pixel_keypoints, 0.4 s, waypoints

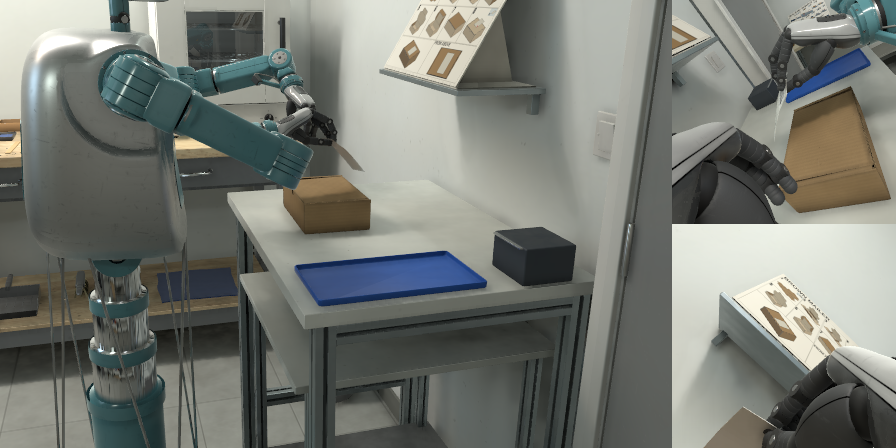R -17 -201 1713, 80 43 42, 52 -85 -9, 0, tips 15 40 123, 21 50 125, 4 53 124. L -95 -232 1905, -4 100 9, -68 -9 72, 31, tips 15 -24 125, 21 -69 125, 4 -70 126. Base. Camera 1442, 1 -95 -30

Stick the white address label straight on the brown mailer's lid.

R450335500488379500494364499t504515494i499487494m500496498 L464299500457368498467368501t500500500i500500500m500501500 B473515468
